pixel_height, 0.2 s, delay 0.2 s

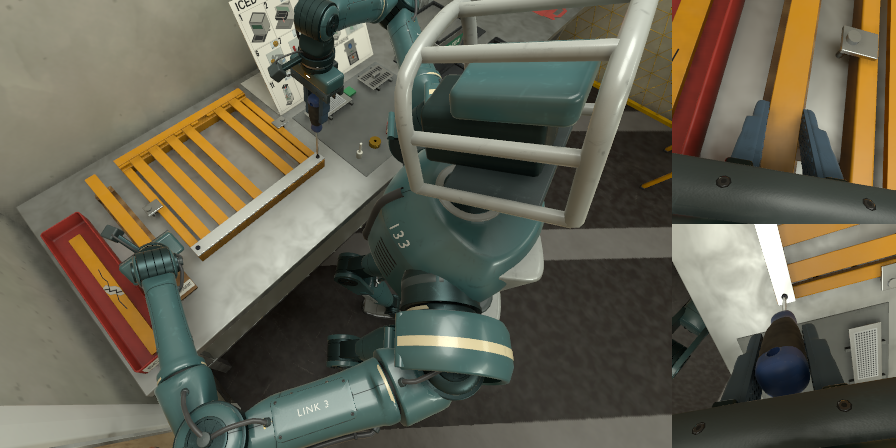R -21 548 575, -1 100 -1, -69 0 72, 33. L -388 710 303, -48 74 47, 70 0 72, 27. Base. Camera 743, 4 88 47, 100 -4 0

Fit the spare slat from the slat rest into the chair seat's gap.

R316113191500500500467 L157229070502500504473 B500500500
